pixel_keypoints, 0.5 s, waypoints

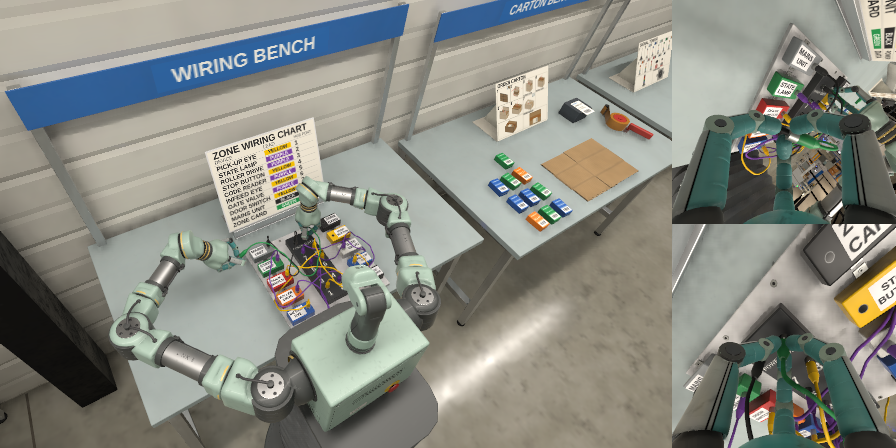R -110 34 1589, -9 62 77, 74 56 -36, 8, tips 0 -12 146, 10 5 146, -10 7 145. L -321 118 1397, 47 24 85, -12 -94 33, 13, tips 0 16 131, 11 -6 132, -13 -7 131. Base. Camera 1332, 9 -63 -77

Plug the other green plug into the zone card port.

R471483504468512503472516505t500517491i481489487m520488486 L377542501402548499403556502t500492495i498502498m508509493 B500500500
